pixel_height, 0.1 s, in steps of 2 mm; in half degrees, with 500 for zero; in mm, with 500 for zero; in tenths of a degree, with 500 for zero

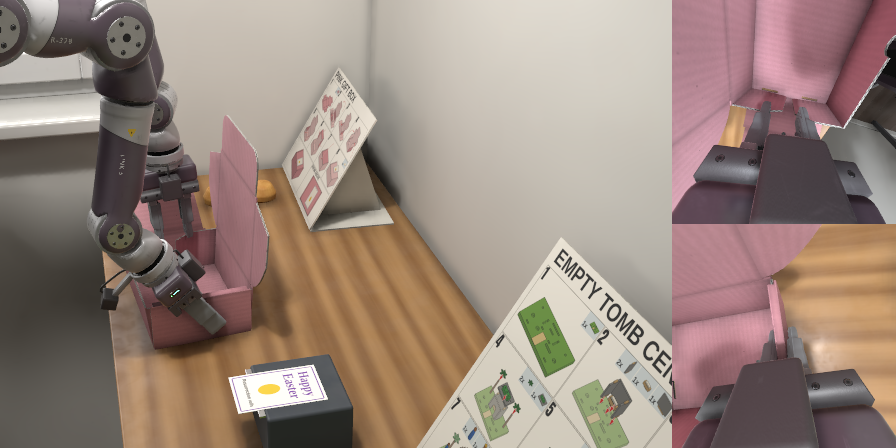R -176 790 1205, 54 81 22, 37 1 -93, 14. L -259 741 1393, 6 100 2, -93 7 -37, 37. Base. Camera 1673, 1 46 89, 100 -1 0

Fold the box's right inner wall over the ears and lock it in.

R212324436500499500497 L173233463499500502501 B500500500
